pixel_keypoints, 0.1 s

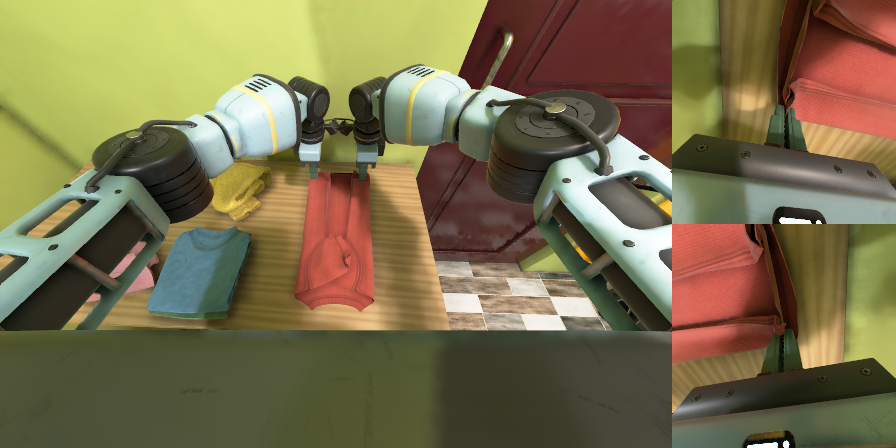R 75 -140 633, 1 55 84, 3 -84 54, 4. L -62 -143 637, -1 54 84, -3 84 -54, 3. Base. Head 0 56. Camera 484, 0 -56 -83

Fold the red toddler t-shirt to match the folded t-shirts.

R531364454526427460526414467 L472362454476422467477416460 B500500500
